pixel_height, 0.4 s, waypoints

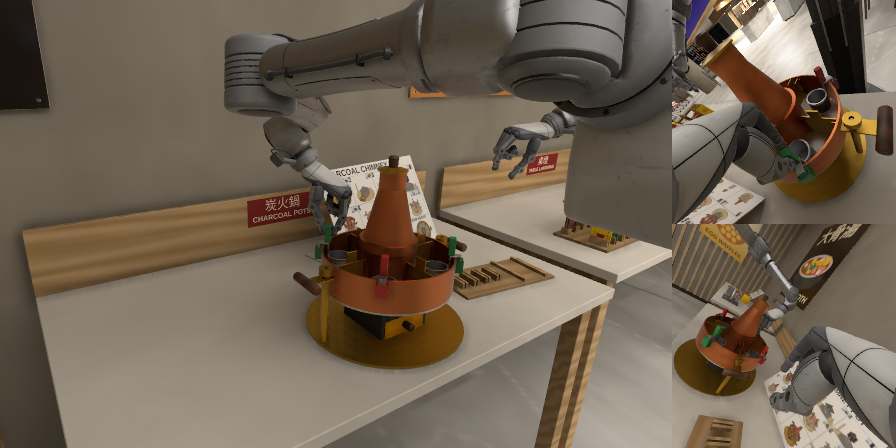R 431 257 1156, -41 91 -8, -89 -42 -16, 22, tips 14 24 134, 17 77 136, 7 47 80, -11 44 71. L -3 364 977, -3 100 0, -99 -3 14, 1, tips 17 -38 134, 17 -61 135, 7 -49 68, -11 -46 60. Base. Camera 577, 1 34 94, 100 -3 0

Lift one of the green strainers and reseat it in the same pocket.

R504168320500500500499t500500500i500500500m500500500r500500500 L328229211500500500499t500501500i500499500r500501501 B500500500
